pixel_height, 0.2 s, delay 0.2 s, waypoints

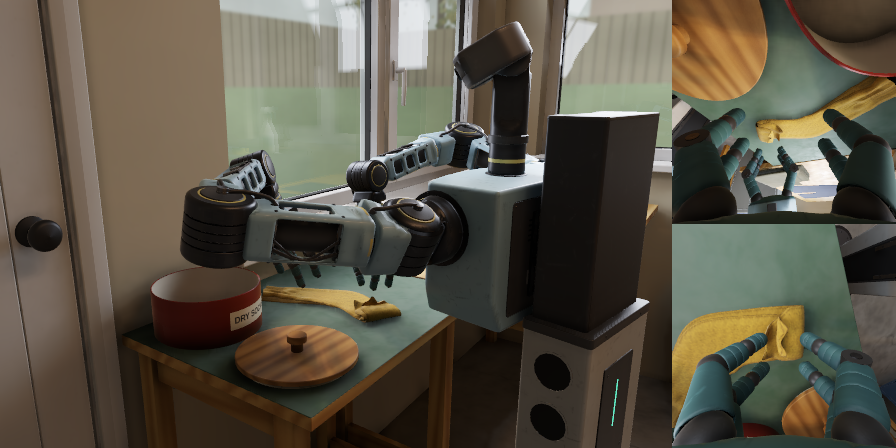R 78 388 1091, 7 99 -12, 45 -14 -88, 33, tips 19 -25 131, 19 24 131, -19 25 131, -19 -25 131. L -81 345 1036, 33 93 18, -49 1 87, 81, tips 19 48 131, 19 -48 131, -19 -48 131, -19 48 131. Base. Camera 466, 0 24 97, 100 1 0

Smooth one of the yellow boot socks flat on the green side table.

R382288070530500515499t500501500i500500500m500500500r500501500 L296268122499499500501t500500500i500500500m500500500r500500500 B500500500
